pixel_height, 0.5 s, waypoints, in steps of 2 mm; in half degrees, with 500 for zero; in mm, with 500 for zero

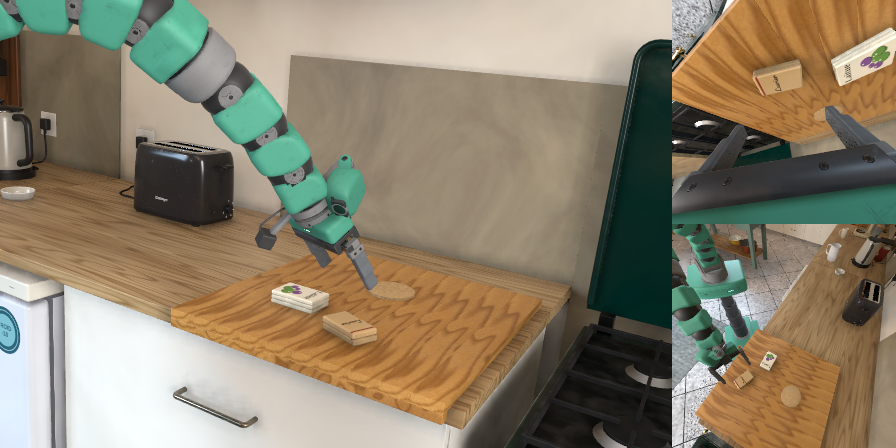R 44 331 1015, 47 81 35, -61 1 79, 110. Camera 1387, 2 25 97, 100 -9 0

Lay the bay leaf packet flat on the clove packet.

R339248546501499501500
